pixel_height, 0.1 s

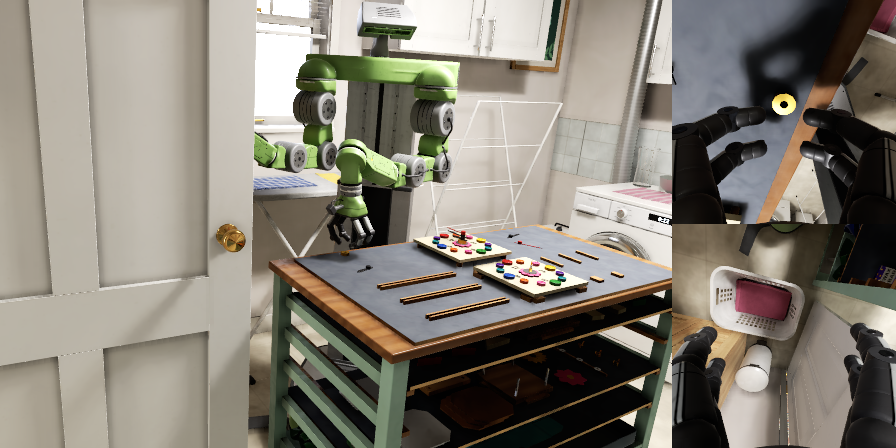R -297 442 1591, 0 100 0, 72 0 -69, 126, tips 18 -74 147, 18 74 147, -18 74 147, -18 -74 147. L 68 489 1510, 5 100 5, -72 0 69, 31, tips 18 24 130, 18 -24 131, -18 -24 131, -18 24 131. Base. Camera 522, 2 27 96, 100 -6 0

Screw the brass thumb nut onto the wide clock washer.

R224213079t500500500i500500500m500500500r500500500 L349248021500500500499t500499499i500500499m500500499r500500499 B500500500
